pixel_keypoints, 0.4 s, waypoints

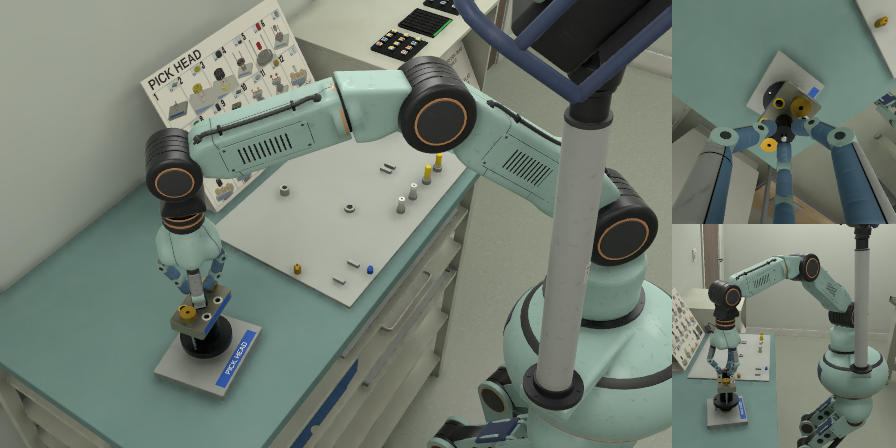R -215 101 1127, -1 71 70, 96 20 -19, 20, tips 0 -18 146, 16 9 146, -15 9 146. Base. Camera 1041, 1 -71 -70

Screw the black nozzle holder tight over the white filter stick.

R351515500360586504364605496t500507497i490495495m510494495 B500500500
